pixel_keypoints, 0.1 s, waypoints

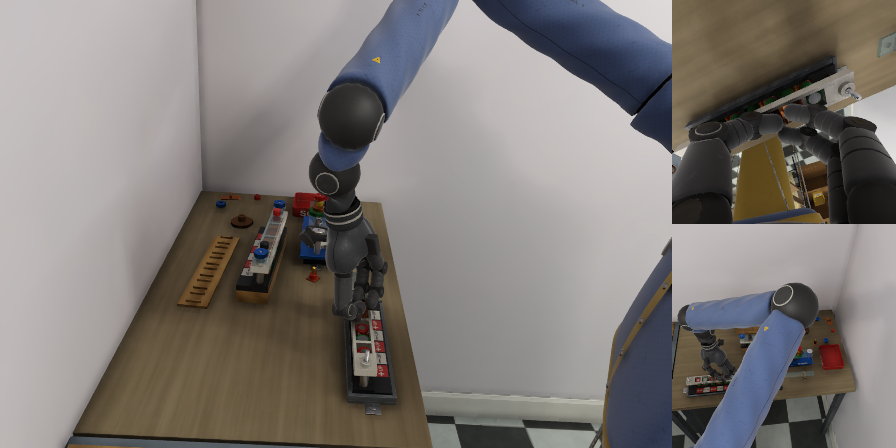R 47 143 940, 19 84 52, 43 -54 72, 0, tips 0 -13 159, 15 9 160, -15 4 159. Base. Camera 611, 8 -89 -45

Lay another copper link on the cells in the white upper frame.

R512538499523629497528614502t500494500i500507500m500509501
